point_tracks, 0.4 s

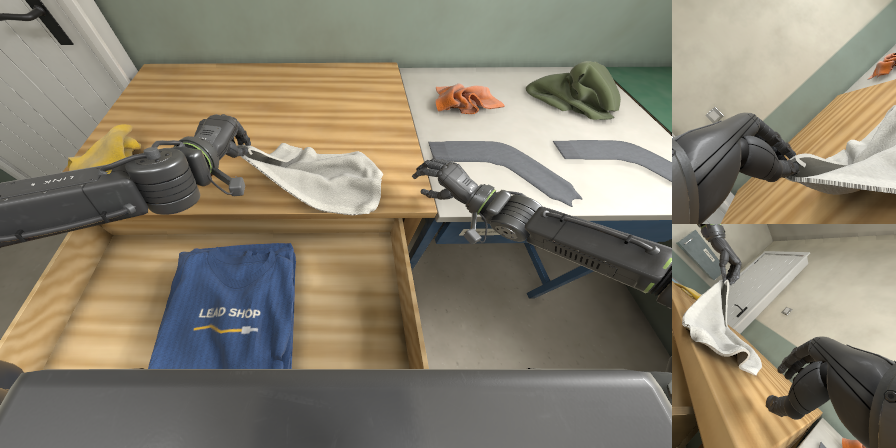R 200 -95 607, -53 -8 85, -47 -80 -37, 32, tips 13 17 104, 18 62 105, 4 62 105, -11 62 102, -23 63 92. L -184 -157 516, 10 -4 99, -14 99 5, 2, tips 14 -29 106, 18 -44 106, 3 -43 106, -11 -39 103, -23 -40 92. Base. Head 0 57. Camera 640, 0 -54 -84
0: (470.1, 179.3, 0.506)
1: (424.3, 191.7, 0.617)
2: (416.6, 172.8, 0.598)
3: (0.013, 0.017, 0.104)
4: (0.018, 0.062, 0.105)
5: (0.004, 0.062, 0.105)
6: (-0.011, 0.062, 0.102)
7: (-0.023, 0.063, 0.092)
10: (206.9, 122.9, 0.396)
11: (241.9, 149.5, 0.516)
12: (243.2, 138.2, 0.515)
13: (0.014, -0.029, 0.106)
14: (0.018, -0.044, 0.106)
15: (0.003, -0.043, 0.106)
16: (-0.011, -0.039, 0.103)
17: (-0.023, -0.040, 0.092)
base: (0.000, 0.000, 0.000)
head: (0.000, 1.001)

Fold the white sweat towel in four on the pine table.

0: (470.1, 179.2, 0.506)
1: (424.3, 191.6, 0.617)
2: (416.6, 172.8, 0.598)
3: (0.013, 0.018, 0.104)
4: (0.018, 0.061, 0.106)
6: (-0.011, 0.061, 0.102)
10: (172.3, 138.2, 0.390)
11: (210.6, 160.6, 0.511)
12: (210.5, 150.4, 0.510)
13: (0.014, -0.045, 0.100)
14: (0.017, -0.036, 0.103)
15: (0.004, -0.039, 0.103)
